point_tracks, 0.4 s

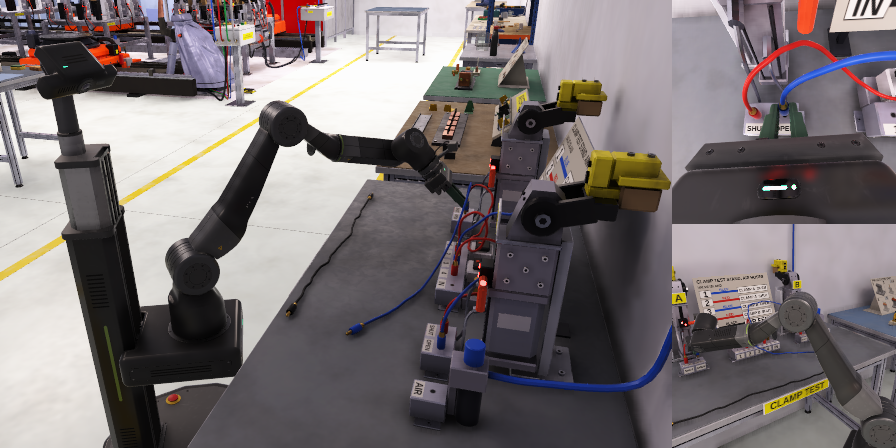R 358 -62 1577, 69 70 16, -20 41 -89, 14. Base. Camera 1548, -1 -91 -42
0: (433.7, 170.5, 1.557)
1: (462.0, 198.8, 1.592)
2: (462.0, 203.3, 1.562)
base: (0.000, 0.000, 0.000)

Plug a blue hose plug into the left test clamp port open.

0: (432.2, 174.9, 1.563)
1: (461.4, 203.0, 1.591)
2: (461.4, 205.7, 1.573)
